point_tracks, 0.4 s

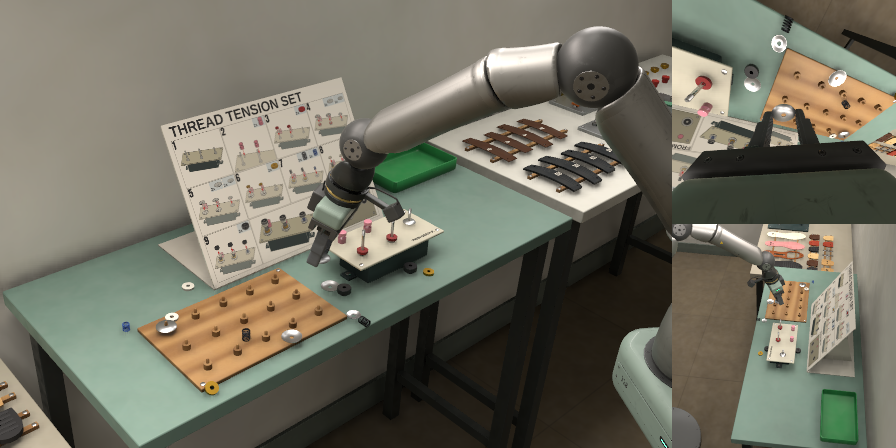R -28 47 1354, -32 76 57, -36 45 -81, 32. Base. Camera 1685, 4 -86 -50
0: (341.6, 195.6, 1.286)
1: (324.1, 243.9, 1.376)
2: (312.2, 259.0, 1.333)
base: (0.000, 0.000, 0.000)

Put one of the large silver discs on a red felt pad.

0: (378.5, 169.6, 1.336)
1: (361.9, 217.6, 1.426)
2: (349.2, 229.4, 1.389)
